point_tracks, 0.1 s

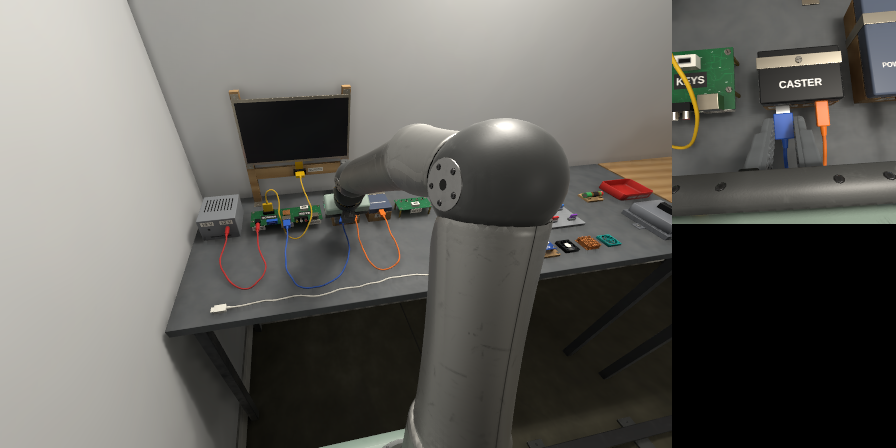R 17 -16 780, -8 35 93, 98 -12 13, 19. Base. Head -10 40. Camera 540, 0 -77 -64
0: (346.1, 199.3, 0.668)
1: (334.4, 218.1, 0.777)
2: (347.6, 216.5, 0.783)
base: (0.000, 0.000, 0.000)
head: (-0.173, 0.699)

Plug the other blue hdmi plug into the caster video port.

0: (345.2, 196.8, 0.676)
1: (336.9, 215.4, 0.787)
2: (343.7, 214.6, 0.789)
